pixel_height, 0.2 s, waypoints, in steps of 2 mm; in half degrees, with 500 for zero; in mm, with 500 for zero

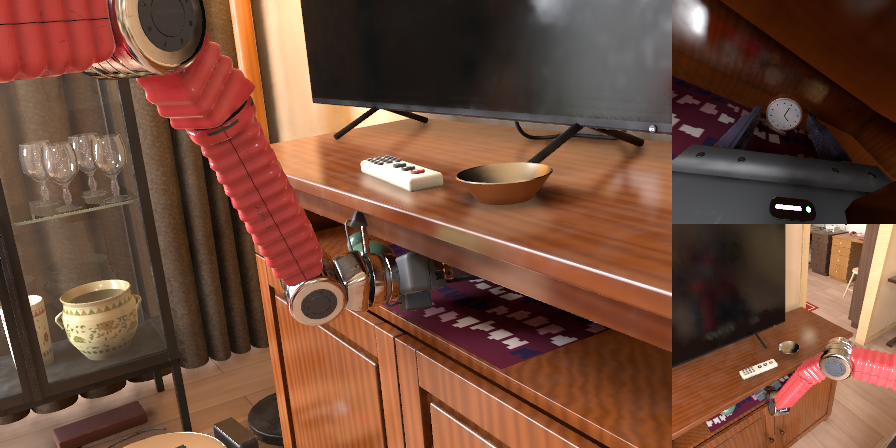R 197 337 970, 97 8 25, 26 -38 -89, 86. Camera 1003, -3 25 97, 99 11 0

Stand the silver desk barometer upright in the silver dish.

R512264332499502502500
